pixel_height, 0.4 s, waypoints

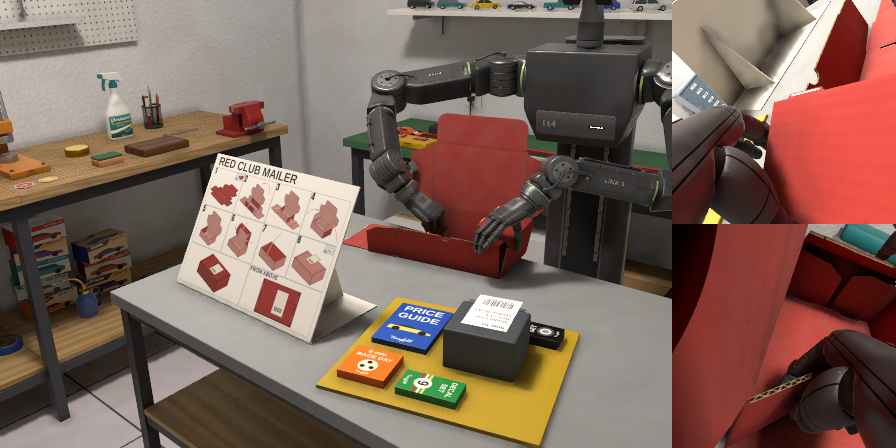R 223 620 1551, 22 94 27, 72 3 -69, 0, tips -3 46 98, 17 34 100, 6 46 105, -9 36 47, -18 36 42. L 323 574 1332, -15 99 -3, 96 15 22, 81, tips 14 7 103, 19 -85 106, 4 -89 105, -10 -90 102, -23 -88 86. Base. Camera 645, -1 36 93, 100 4 0

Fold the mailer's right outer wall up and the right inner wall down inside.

R435232021500500499500t521528481i498492494m497481488r500500500l500500500 L499248059501500494500t500498501i498496499m499499500r500500500l500501500 B500500500
